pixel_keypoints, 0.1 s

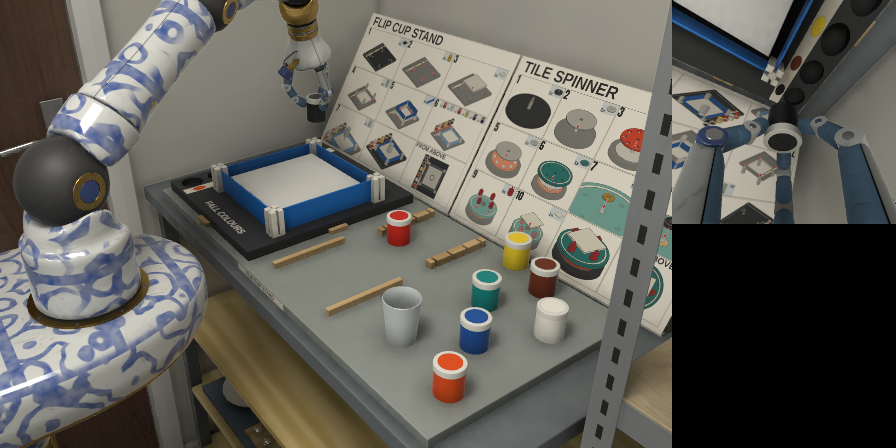R -43 -262 1456, 13 72 68, -56 -51 65, 37, tips 0 -28 146, 22 13 146, -23 13 146. Base. Camera 644, -3 -87 -49

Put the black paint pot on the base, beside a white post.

R463254526477332529467321521t500512496i488492495m512491495 B500500500
